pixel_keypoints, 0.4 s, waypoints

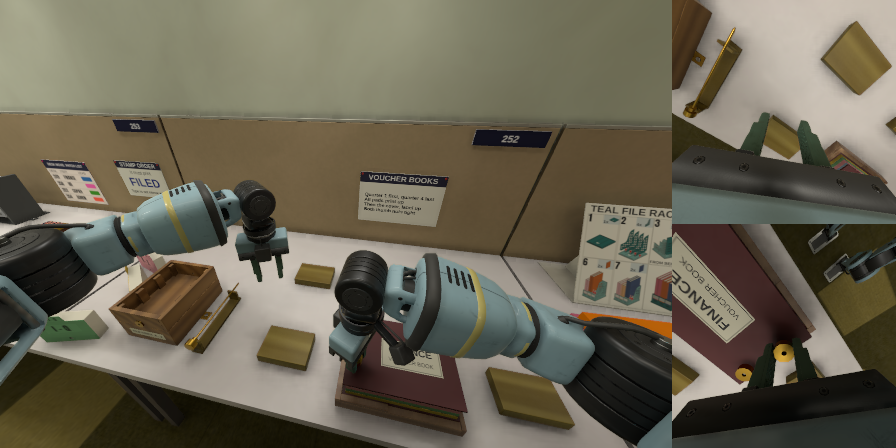R 40 263 439, 0 85 52, -59 42 -69, 25. L -169 128 573, 1 86 52, 97 -13 21, 40. Base. Head 12 31. Camera 1334, 0 -86 -52

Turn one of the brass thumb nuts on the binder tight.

R521645516521694495515707533 L425515500 E501499
